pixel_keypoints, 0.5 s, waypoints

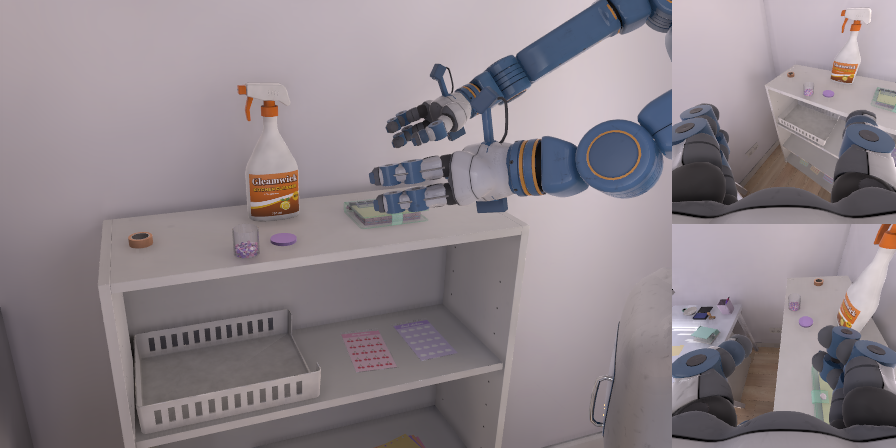R 132 -160 1051, -84 49 -22, -36 -22 90, 61, tips 0 -43 116, 15 41 117, -15 41 117. L 97 -56 698, -82 3 57, 55 -25 80, 115, tips 0 72 116, 15 -71 117, -15 -71 117. Camera 1482, 0 -93 -37

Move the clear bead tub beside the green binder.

R540388432481446461475428461t500501500i500500500m500500500 L681416500
